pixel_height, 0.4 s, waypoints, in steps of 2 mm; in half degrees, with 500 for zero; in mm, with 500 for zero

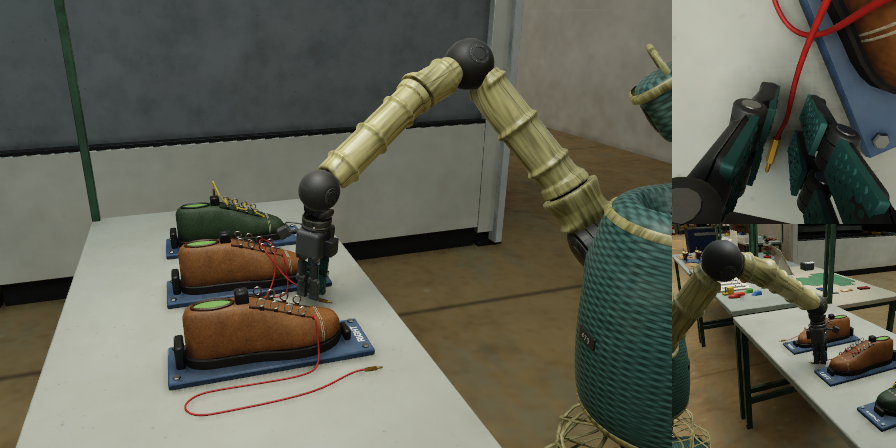R -62 575 1143, -10 99 5, 45 0 89, 20. Camera 1426, 0 35 94, 100 1 0

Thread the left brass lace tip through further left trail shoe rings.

R310291419500499500500
